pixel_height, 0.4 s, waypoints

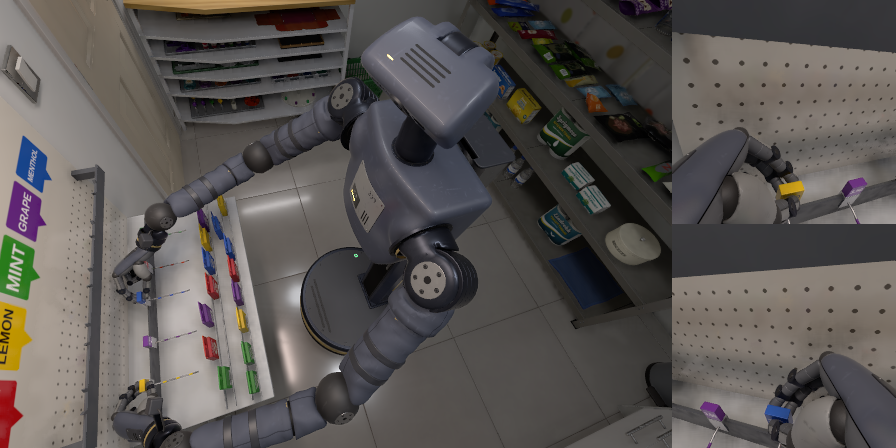R -443 843 212, 20 71 -67, -95 -3 -31, 7, tips 15 36 124, 24 58 125, 6 58 125, -10 40 60, -21 40 54. L -374 845 -2, -24 71 67, 95 3 31, 7, tips 15 -36 124, 24 -57 125, 6 -58 125, -10 -40 59, -21 -40 54. Base. Camera 948, 8 88 47, 100 -9 0

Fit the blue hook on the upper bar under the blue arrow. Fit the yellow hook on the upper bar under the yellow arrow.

R142267176500500500493t501514495i499493497m500493497r500502496l500502497 L146372180500500500493t502486495i499507497m500506497r500500499l500499498 B500500500
